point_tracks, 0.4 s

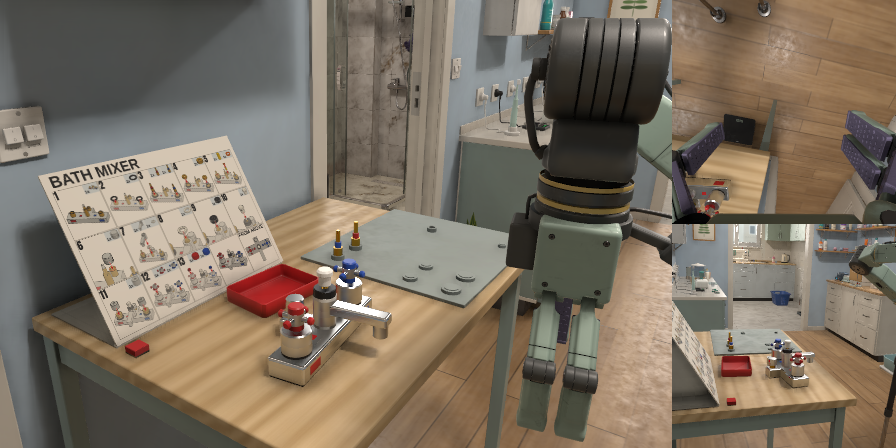R 178 128 457, -1 94 34, -38 31 -87, 120. Base. Camera 495, 0 -94 -34
0: (573.8, 243.3, 0.416)
1: (554.6, 337.0, 0.518)
2: (548.1, 433.4, 0.395)
base: (0.000, 0.000, 0.000)

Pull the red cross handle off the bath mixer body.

base: (0.010, -0.004, 0.000)
